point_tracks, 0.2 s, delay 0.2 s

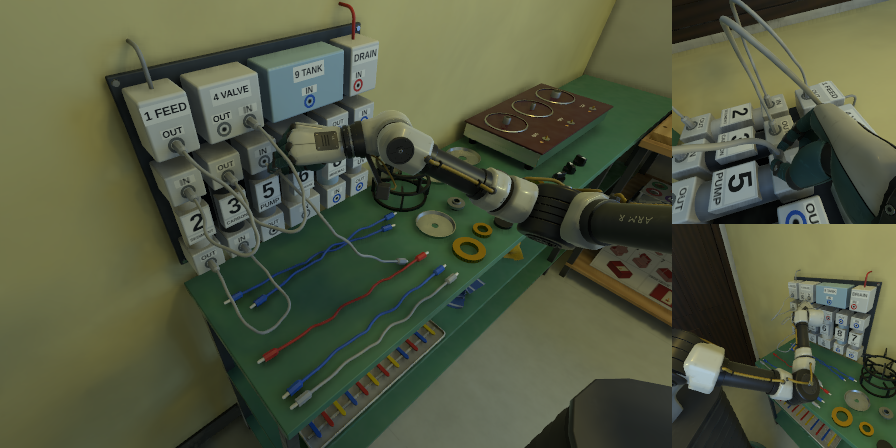R -110 -104 703, -72 23 66, -68 -2 -73, 4, tips 16 34 124, 16 59 125, 7 45 62, -10 43 56, -22 42 51. Base. Camera 1481, 1 -74 -67
0: (321.0, 145.7, 0.624)
1: (282.3, 169.5, 0.712)
2: (272.5, 167.9, 0.695)
3: (0.016, 0.034, 0.124)
4: (0.016, 0.059, 0.125)
5: (0.007, 0.045, 0.062)
6: (-0.010, 0.043, 0.056)
7: (-0.022, 0.042, 0.051)
base: (0.000, 0.000, 0.000)

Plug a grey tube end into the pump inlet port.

0: (314.6, 142.1, 0.630)
1: (277.2, 166.4, 0.718)
2: (268.8, 164.8, 0.704)
3: (0.017, 0.046, 0.120)
4: (0.018, 0.047, 0.120)
6: (-0.011, 0.043, 0.056)
